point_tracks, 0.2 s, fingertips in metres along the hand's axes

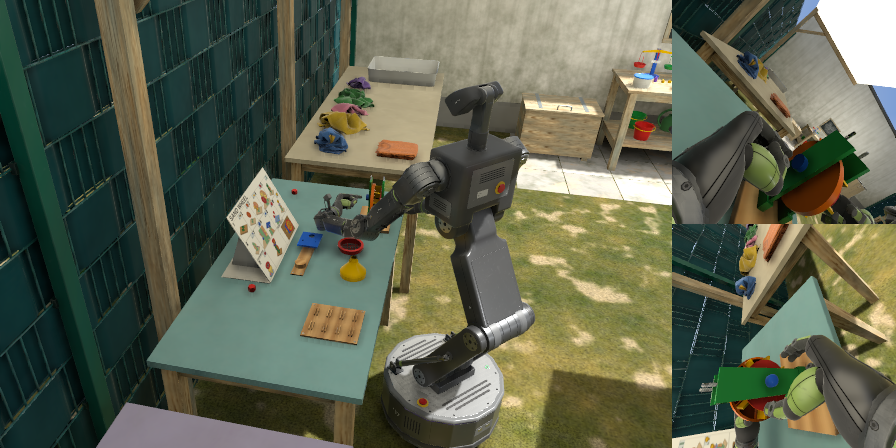R 246 -104 2433, -99 -9 14, 14 -1 99, 75, tips 15 3 125, 24 92 125, 6 94 125, -10 40 66, -21 39 60. L 101 -114 2451, 96 -17 24, 29 55 -78, 0, tips 21 -44 80, 18 -48 125, 6 -44 75, -10 -40 67, -22 -38 60. Base. Camera 1282, 2 -85 -52
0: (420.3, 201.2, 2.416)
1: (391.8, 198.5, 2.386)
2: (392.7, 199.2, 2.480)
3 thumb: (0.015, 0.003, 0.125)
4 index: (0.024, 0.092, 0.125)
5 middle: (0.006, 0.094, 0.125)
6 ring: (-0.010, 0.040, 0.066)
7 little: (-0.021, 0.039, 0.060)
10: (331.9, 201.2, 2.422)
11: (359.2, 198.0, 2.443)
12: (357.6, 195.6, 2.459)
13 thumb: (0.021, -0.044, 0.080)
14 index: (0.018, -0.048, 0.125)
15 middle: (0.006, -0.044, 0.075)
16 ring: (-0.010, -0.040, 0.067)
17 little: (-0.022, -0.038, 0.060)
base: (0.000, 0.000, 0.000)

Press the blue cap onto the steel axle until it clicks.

0: (419.3, 201.1, 2.418)
1: (391.0, 198.4, 2.397)
2: (391.6, 198.9, 2.471)
3 thumb: (0.015, 0.015, 0.125)
4 index: (0.024, 0.080, 0.125)
5 middle: (0.006, 0.082, 0.125)
6 ring: (-0.010, 0.040, 0.067)
7 little: (-0.021, 0.039, 0.061)
10: (331.9, 201.2, 2.422)
11: (359.2, 198.0, 2.443)
12: (357.7, 195.6, 2.459)
14 index: (0.017, -0.047, 0.124)
15 middle: (0.006, -0.043, 0.075)
17 little: (-0.023, -0.038, 0.061)
